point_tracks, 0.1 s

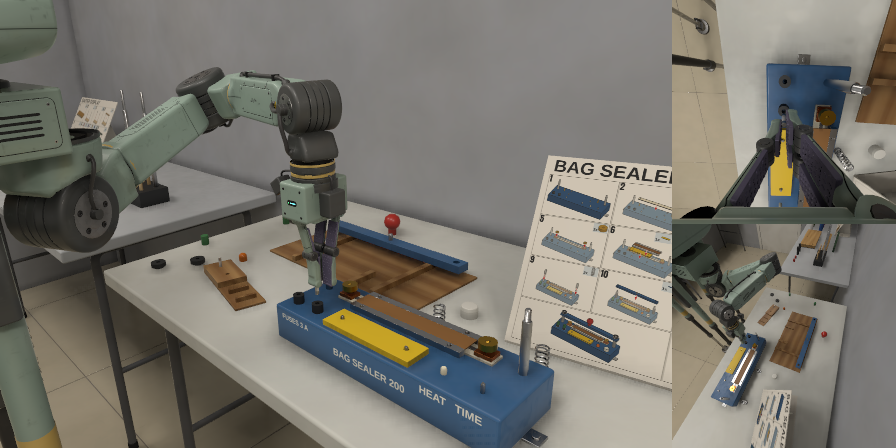R -25 75 803, 4 94 33, 70 -26 66, 5. Base. Camera 462, -4 -94 -33
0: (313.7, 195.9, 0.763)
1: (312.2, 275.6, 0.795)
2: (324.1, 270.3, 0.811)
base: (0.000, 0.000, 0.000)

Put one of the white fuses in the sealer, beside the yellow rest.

0: (313.9, 198.9, 0.764)
1: (313.4, 277.9, 0.797)
2: (323.3, 273.5, 0.811)
